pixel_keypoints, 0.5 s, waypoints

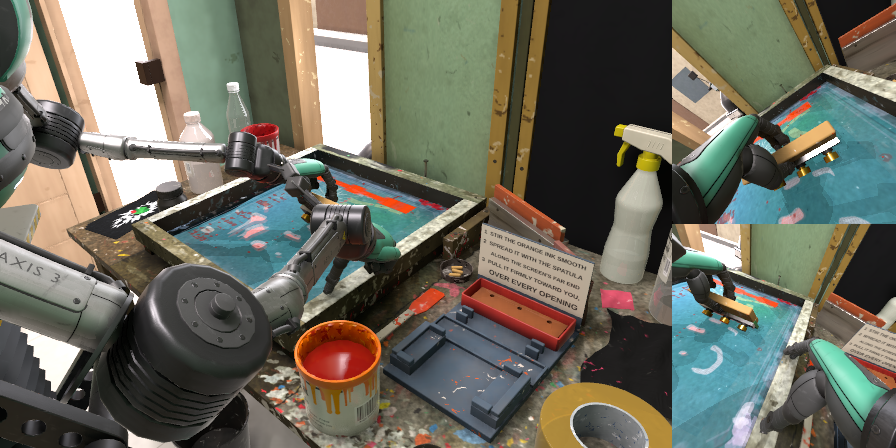R 30 77 873, -20 67 72, 70 -42 58, 96, tips 15 -12 123, 23 106 124, 6 107 125, -10 40 66, -22 39 60. L -26 -35 1060, 30 74 60, -67 61 -42, 13, tips 15 -33 123, 24 -61 125, 6 -62 124, -10 -43 56, -22 -42 51. Base. Camera 597, -7 -86 -51

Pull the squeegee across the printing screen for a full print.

R536502508493600503540553505t500499500i500500500m497497501r500500500l500500500 L430438453446519457453510453t508453470i495527487m498526487r500501500l501500500 B500500500
